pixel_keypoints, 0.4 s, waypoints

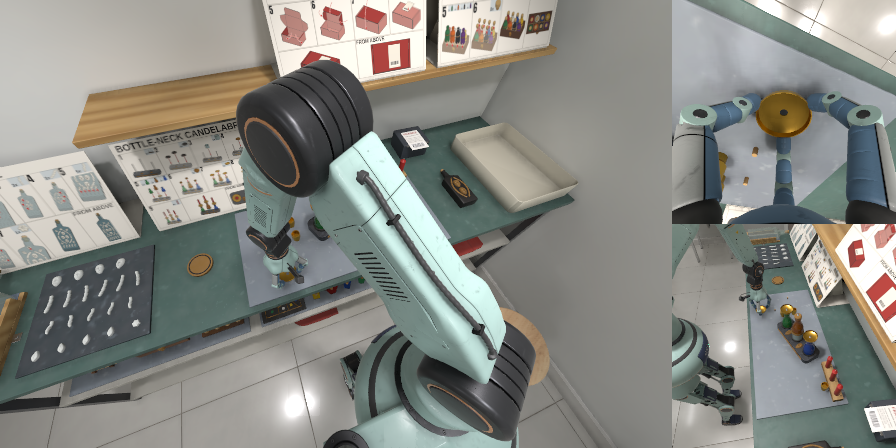R -153 150 760, 0 54 84, -98 17 -11, 53, tips 0 -35 146, 30 18 146, -30 17 146. Base. Head -20 57. Camera 746, 0 -54 -84

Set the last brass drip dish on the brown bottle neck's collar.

R448520450464548456445552458t500512496i484491495m517491494
